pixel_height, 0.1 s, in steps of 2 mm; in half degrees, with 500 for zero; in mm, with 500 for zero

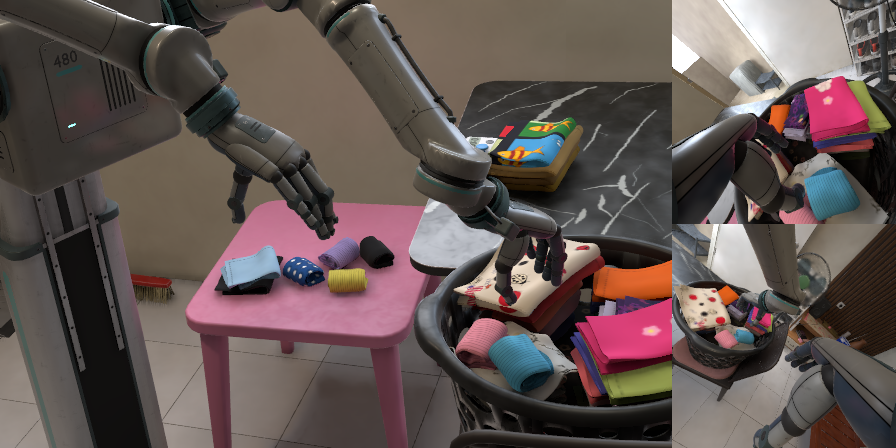R -113 570 1070, 0 100 0, 95 0 -32, 93, tips 15 -10 122, 21 103 119, 4 105 123, -13 105 119, -28 101 98. L 183 732 1135, 1 100 0, -85 1 -53, 56, tips 15 -12 122, 21 -83 123, 4 -83 123, -13 -83 119, -28 -85 106. Camera 1549, -4 48 88, 100 9 0

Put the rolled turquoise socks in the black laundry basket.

R283215490 L514251429500500500501t500500500i500500500m500500500r500500500l500501500
